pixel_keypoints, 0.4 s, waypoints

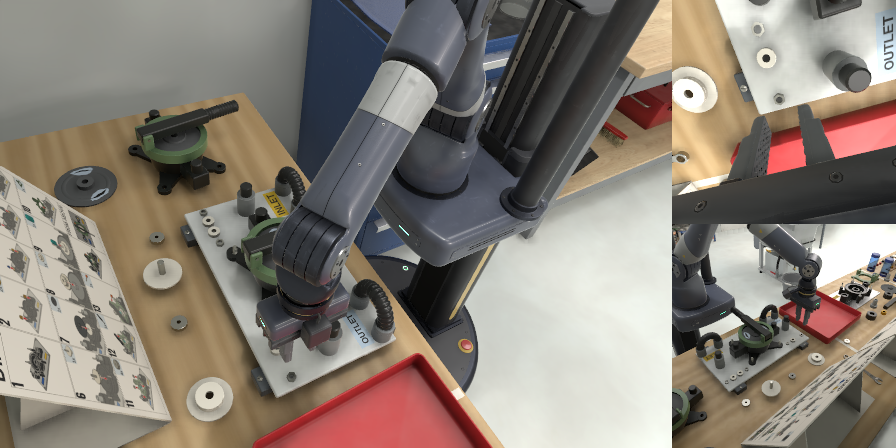R -54 173 726, -12 66 74, 85 -31 42, 28. Base. Camera 740, 13 -66 -74

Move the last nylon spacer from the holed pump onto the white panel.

R510481654489569634509545638
